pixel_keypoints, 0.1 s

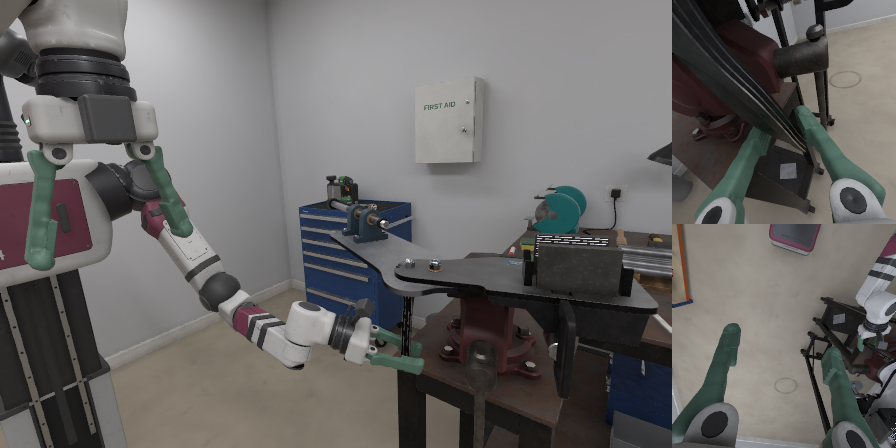R -203 13 314, 6 97 22, 65 -20 73, 100. L 142 242 612, 96 28 -8, -17 29 -94, 30. Camera 1374, -6 -97 -22

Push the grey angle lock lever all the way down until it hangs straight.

R256319496 L516656531576697552576677518
